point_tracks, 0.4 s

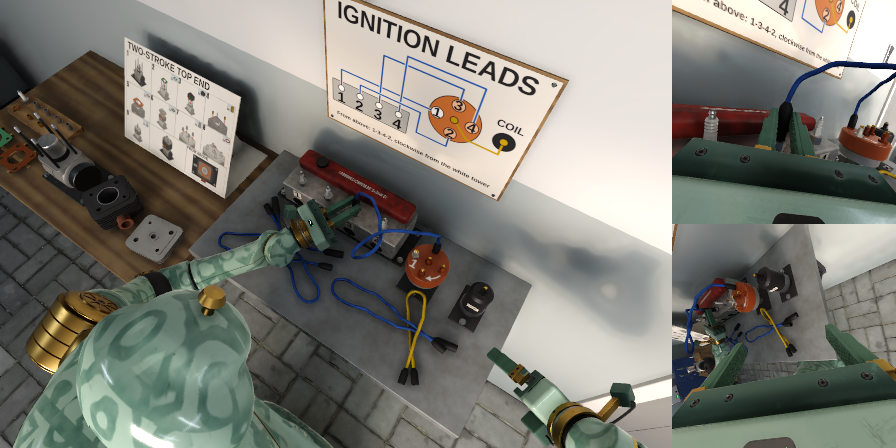R 303 260 700, -15 -14 98, 67 71 21, 110. L 40 -45 984, 87 -49 0, 43 78 -46, 17. Base. Camera 948, -1 -51 -86
0: (565.8, 421.1, 0.583)
1: (493.0, 352.9, 0.686)
2: (538.1, 402.2, 0.713)
10: (307.6, 229.0, 0.984)
11: (355.7, 210.0, 0.976)
12: (348.6, 198.2, 0.993)
base: (0.000, 0.000, 0.000)

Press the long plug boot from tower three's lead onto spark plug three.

0: (565.1, 419.5, 0.581)
1: (491.2, 352.2, 0.684)
2: (536.4, 401.8, 0.711)
10: (307.4, 229.0, 0.984)
11: (353.8, 207.3, 0.979)
12: (349.9, 200.8, 0.988)
